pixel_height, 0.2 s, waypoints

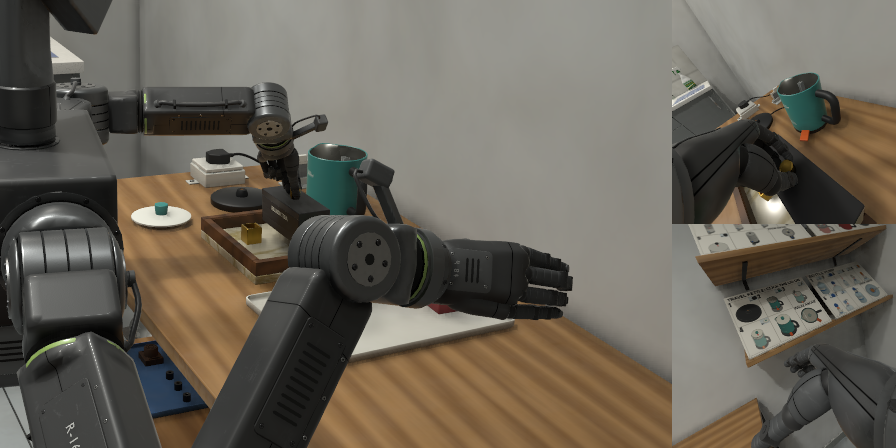R 172 375 939, 33 45 83, 94 -13 -31, 81, tips 13 -10 103, 18 89 104, 3 90 105, -11 90 102, -24 88 86. L -40 596 1825, 29 96 7, 17 2 -99, 11, tips 11 -28 105, 18 -52 104, 2 -51 103, -8 -34 55, -18 -33 50. Base. Camera 724, 2 34 94, 100 -5 0

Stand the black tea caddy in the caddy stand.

R504271348500500500500 L292190125500500500489t501488496i499505498m501505497r500500500l501500500 B500499499
